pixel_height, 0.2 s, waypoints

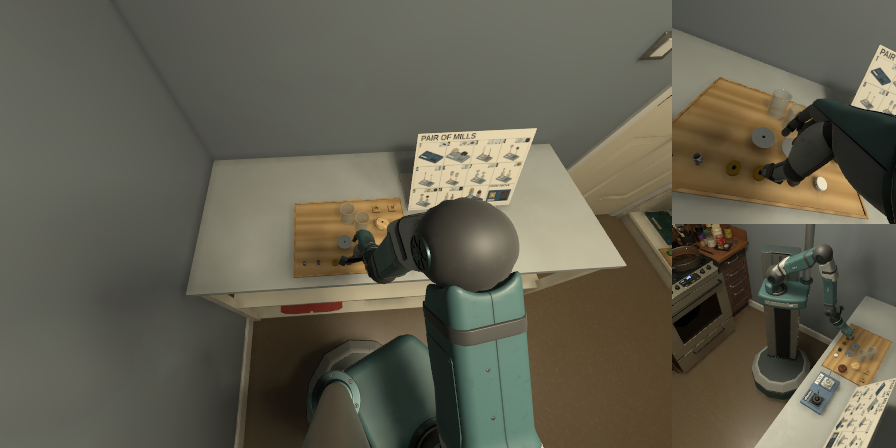R 57 780 322, -33 94 7, 21 0 98, 35, tips 15 12 125, 15 82 126, 6 44 74. Base. Head 62 62. Camera 885, 0 88 47, 100 0 0

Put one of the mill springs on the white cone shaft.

R336252089500488501501t500500500i500500500m500500500 B500500500
